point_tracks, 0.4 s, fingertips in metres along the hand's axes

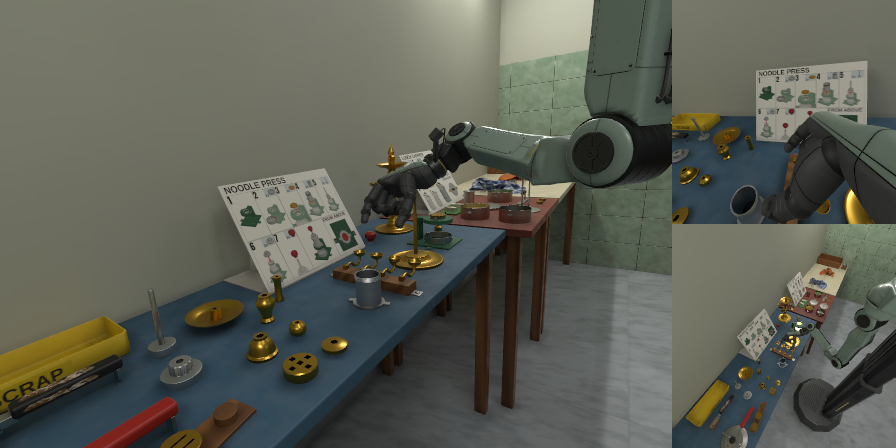R 108 -13 823, -39 87 -28, -72 -10 69, 53, tips 19 7 149, 20 105 150, 8 52 90, -14 48 80. Base. Camera 357, -8 -97 -23
0: (398.9, 174.7, 0.857)
1: (394.2, 219.1, 0.798)
2: (369.0, 216.3, 0.848)
3 thumb: (0.019, 0.007, 0.149)
4 index: (0.020, 0.105, 0.150)
5 middle: (0.008, 0.052, 0.090)
6 ring: (-0.014, 0.048, 0.080)
base: (0.000, 0.000, 0.000)

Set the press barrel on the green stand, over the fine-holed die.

0: (405.5, 207.6, 0.833)
1: (400.4, 255.7, 0.774)
2: (374.2, 250.3, 0.824)
4 index: (0.020, 0.106, 0.150)
6 ring: (-0.013, 0.048, 0.080)
